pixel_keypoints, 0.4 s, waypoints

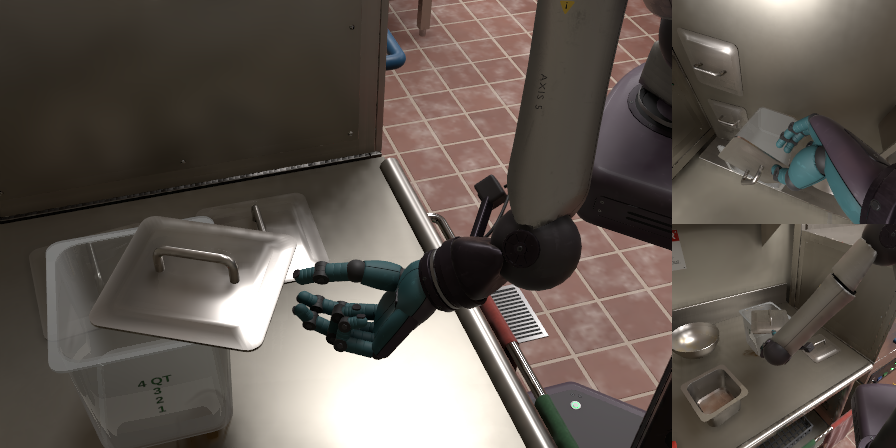R -28 68 815, -98 -12 13, 0 74 68, 25, tips 15 27 124, 24 67 125, 6 67 125, -10 40 66, -21 40 59. Camera 784, 0 -74 -68

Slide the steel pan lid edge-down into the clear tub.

R557622503439579509440611498t500506500i500492500m500492500r500500500l500500500
